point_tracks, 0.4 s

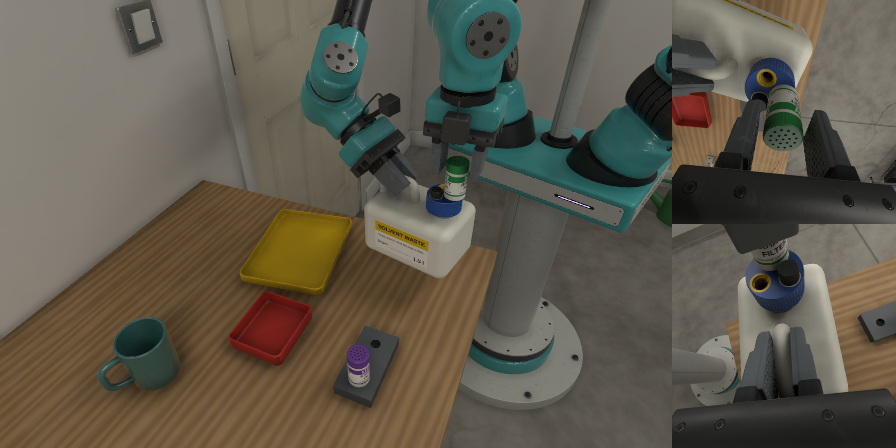R 109 -71 722, 66 75 -4, -62 51 -59, 15. L 177 -85 637, 6 78 62, 87 26 -41, 42. Camera 606, -6 -78 -62
0: (353.1, 125.3, 0.727)
1: (406.9, 175.2, 0.732)
2: (395.6, 184.8, 0.712)
10: (467.5, 82.6, 0.563)
11: (479.0, 168.4, 0.625)
12: (436.5, 159.7, 0.650)

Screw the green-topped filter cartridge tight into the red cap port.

0: (352.9, 125.2, 0.727)
1: (404.7, 176.8, 0.728)
2: (397.9, 182.5, 0.716)
10: (467.8, 82.3, 0.564)
11: (475.9, 159.2, 0.645)
12: (438.3, 168.8, 0.630)
